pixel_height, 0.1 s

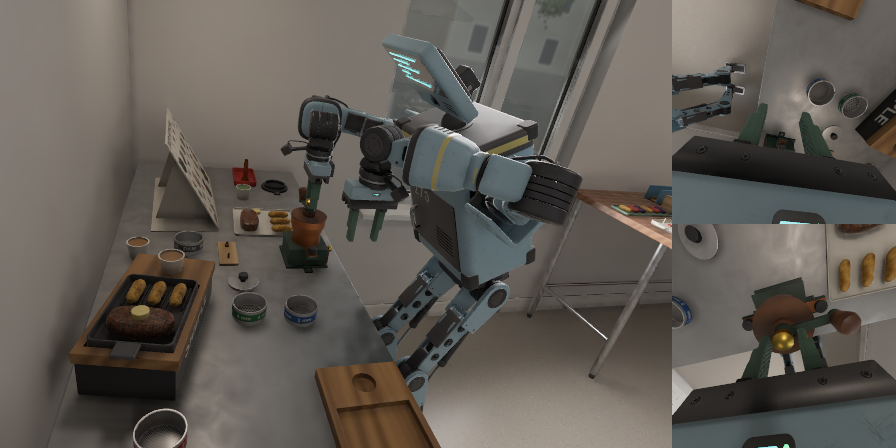R 7 457 1094, -1 100 0, -25 0 97, 36. L 126 415 845, -1 100 0, -95 -1 -31, 46. Base. Camera 637, 7 43 90, 99 -16 0

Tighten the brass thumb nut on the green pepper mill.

R310200180500446500500 L361234223500500500500 B500500500
